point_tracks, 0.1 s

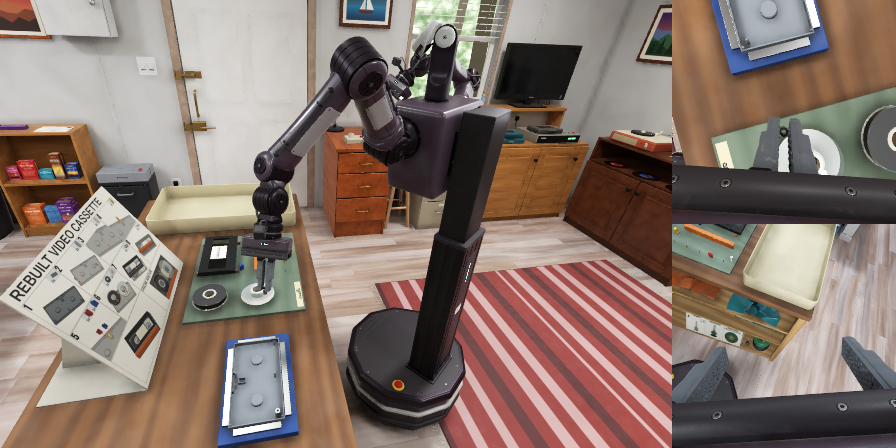R 151 -428 1259, -71 67 19, -49 -68 55, 110. L -173 149 828, -10 99 12, -99 -11 11, 8. Base. Camera 642, 4 -86 -50
0: (400.2, 82.5, 1.236)
1: (385.9, 115.8, 1.223)
2: (366.3, 98.6, 1.295)
10: (267.1, 235.9, 0.814)
11: (258.0, 283.8, 0.830)
12: (269.2, 285.2, 0.827)
base: (0.000, 0.000, 0.000)

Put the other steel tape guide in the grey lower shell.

0: (400.2, 82.5, 1.236)
1: (385.8, 115.8, 1.223)
2: (366.2, 98.5, 1.295)
10: (268.8, 248.9, 0.773)
11: (261.4, 299.4, 0.788)
12: (269.8, 300.3, 0.786)
